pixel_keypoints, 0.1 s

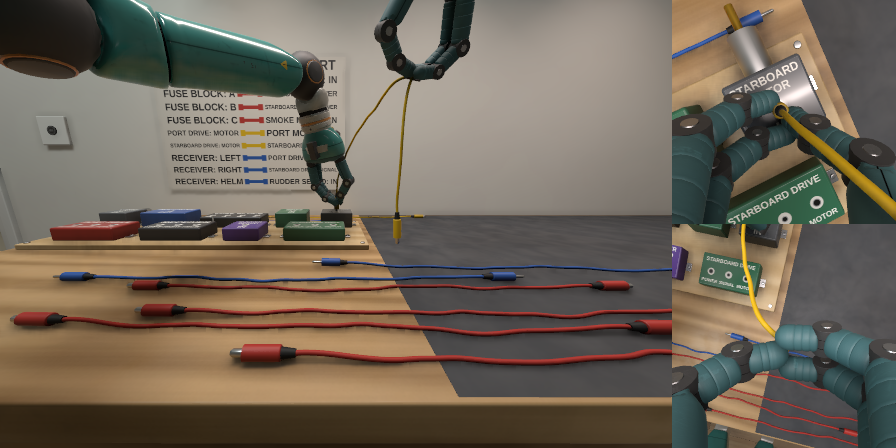R 98 -189 294, -14 80 58, 96 -2 27, 0, tips 0 -6 129, 12 3 130, -12 4 131. L 0 -57 499, 24 85 48, 88 2 -48, 0, tips 0 7 145, 12 -11 147, -12 2 142. Base. Head 0 13. Camera 126, 0 -98 -22

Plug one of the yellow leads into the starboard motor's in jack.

R612108506564282502580287506t500505497i500497498m500497498 L485386504504467499493467505t500480489i500526486m500509495 B500500500
